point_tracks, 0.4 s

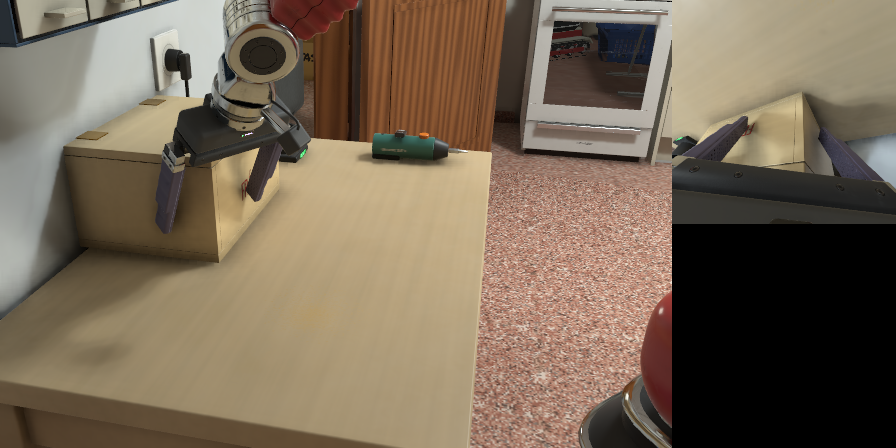R -163 -25 890, -31 62 72, -74 31 -59, 128. Camera 421, 0 -90 -43
0: (229.1, 138.5, 0.804)
1: (256.4, 187.9, 0.934)
2: (160.2, 221.0, 0.846)

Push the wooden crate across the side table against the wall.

0: (229.6, 138.6, 0.808)
1: (255.6, 186.8, 0.938)
2: (159.8, 219.4, 0.850)
